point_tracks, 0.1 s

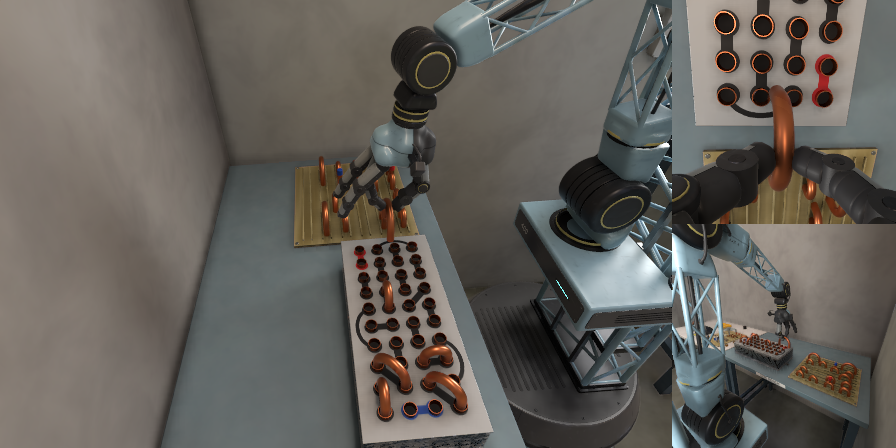R 107 -46 793, -10 75 66, -99 -2 -12, 10, tips 0 -18 175, 30 95 176, 0 15 177, -30 99 175. Base. Camera 694, -5 -75 -66
0: (400.8, 148.1, 0.714)
1: (395.6, 200.4, 0.794)
2: (381.2, 200.0, 0.791)
3: (0.000, -0.018, 0.175)
4: (0.030, 0.095, 0.176)
5: (0.000, 0.015, 0.177)
6: (-0.030, 0.099, 0.175)
base: (0.000, 0.000, 0.000)

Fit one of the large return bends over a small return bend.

0: (412.7, 160.5, 0.666)
1: (403.6, 215.0, 0.746)
2: (393.3, 214.7, 0.743)
3: (0.000, -0.006, 0.170)
5: (0.000, -0.004, 0.169)
base: (0.000, 0.000, 0.001)
